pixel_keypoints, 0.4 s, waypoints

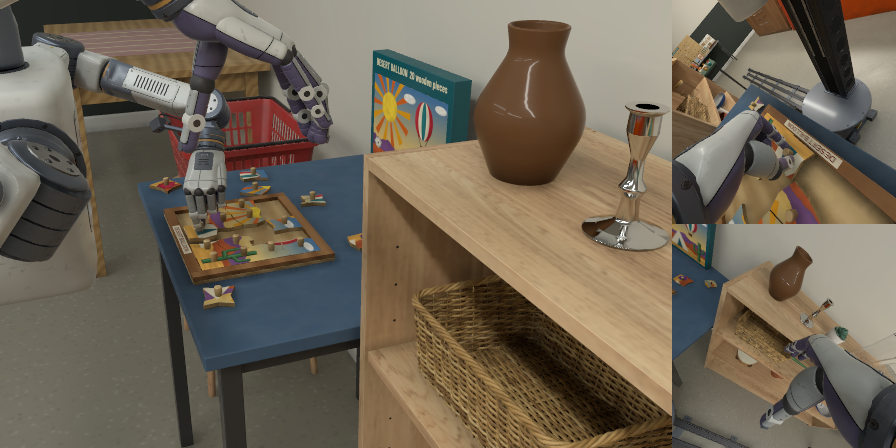R -79 -85 678, 0 91 42, 93 -15 34, 96, tips 15 -12 123, 21 106 124, 4 106 125, -13 107 122, -28 104 102. L -261 -2 1395, 0 91 42, 2 -42 91, 1, tips 15 -37 124, 16 -60 125, 7 -45 63, -11 -43 55, -22 -42 50. Camera 624, 0 -91 -42

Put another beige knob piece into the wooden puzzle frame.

R409165500t500500500i500500500r500500500 L361418503366502501365507505t501493498i501508498m500500500r500500500l500500500
